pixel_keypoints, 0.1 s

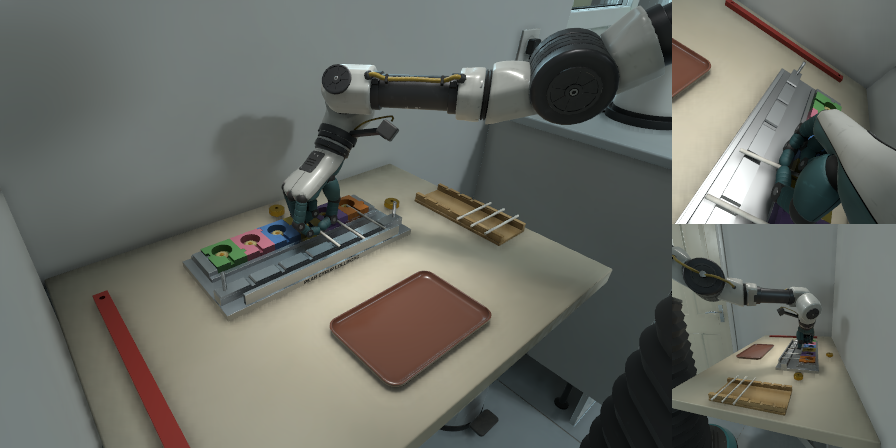R -31 18 720, 7 90 42, -76 32 -56, 0, tips 17 37 106, 20 52 108, 6 44 64, -10 42 58, -22 41 52. Base. Camera 425, 2 -85 -53

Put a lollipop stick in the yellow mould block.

R476416503487515501477521502t500504498i500497498m500499501r500500500l500500500 B500500500
